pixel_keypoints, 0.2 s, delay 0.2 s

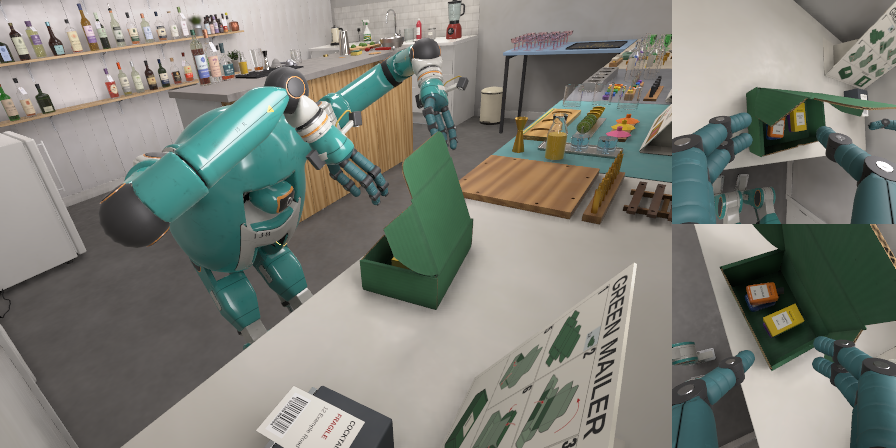R 56 -61 756, 58 66 47, 52 15 -84, 59, tips 0 -39 145, 12 38 147, -12 37 147. L 244 -195 919, 10 96 -27, -58 -16 -80, 65, tips 0 42 145, 12 -40 146, -12 -40 147. Base. Camera 1326, -11 -88 -47

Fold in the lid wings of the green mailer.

R482381448522430460530466455t500500500i500500500m500501500 L589304499591361495605381503t500500500i500500500m500500500 B500500500
